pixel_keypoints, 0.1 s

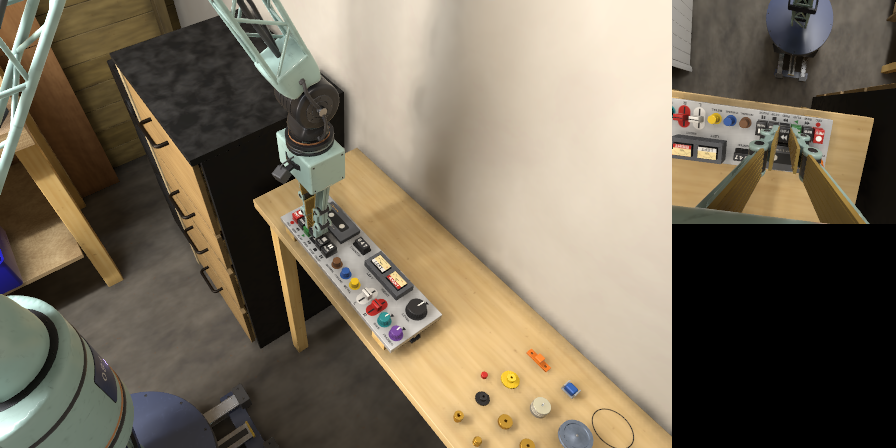R -44 -3 1106, 2 63 77, -57 -63 53, 19. Base. Camera 947, -2 -63 -78

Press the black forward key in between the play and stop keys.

R477445506483507508476493504 B500500500
